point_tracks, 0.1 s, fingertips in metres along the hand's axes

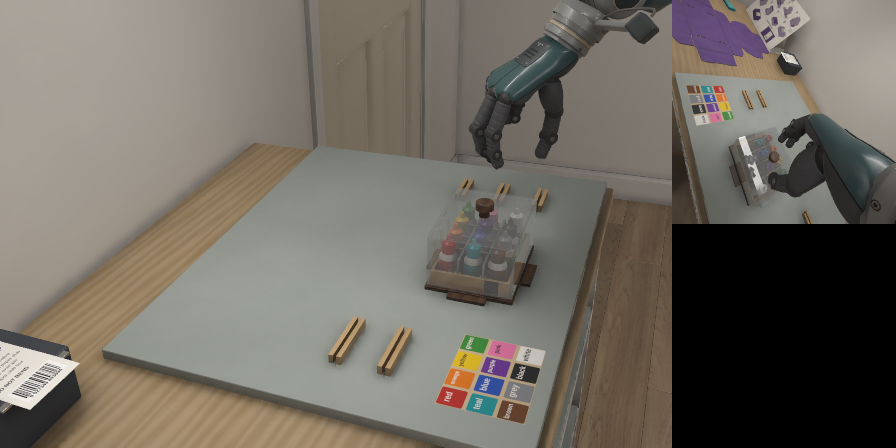R 227 -90 973, 2 87 49, -96 15 -22, 48, tips 15 15 124, 24 78 125, 6 78 125, -10 40 66, -22 39 59. Base. Camera 596, -5 -87 -48
0: (526.8, 56.6, 0.915)
1: (542.1, 147.4, 0.981)
2: (492.4, 154.3, 0.966)
3 thumb: (0.015, 0.015, 0.124)
4 index: (0.024, 0.078, 0.125)
5 middle: (0.006, 0.078, 0.125)
6 ring: (-0.010, 0.040, 0.066)
7 little: (-0.022, 0.039, 0.059)
base: (0.000, 0.000, 0.000)

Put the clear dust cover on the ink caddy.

0: (533.5, 54.7, 0.911)
1: (548.8, 146.0, 0.977)
2: (499.1, 153.0, 0.962)
3 thumb: (0.015, 0.016, 0.124)
